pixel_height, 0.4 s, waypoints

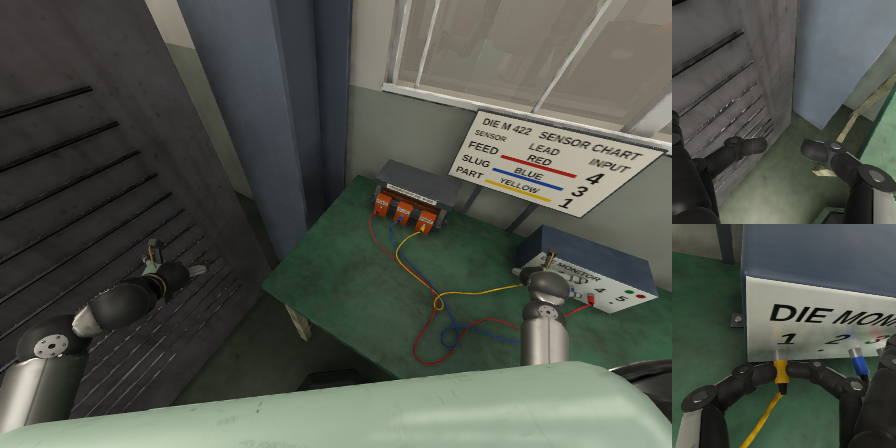R 647 669 332, 59 66 47, 78 -31 -54, 7, tips 0 -16 129, 23 102 129, 0 9 132, -23 101 131. L -408 551 311, -13 66 74, 99 9 10, 31, tips 0 25 129, 23 -102 129, 0 -24 131, -23 -103 129. Base. Camera 719, 0 77 63, 100 0 0

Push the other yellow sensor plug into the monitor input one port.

R534274051500500500504t500498500i500498501m500501500r500500500 L188262167500500500501t500500500i500500500m500500500r500500500 B500500500
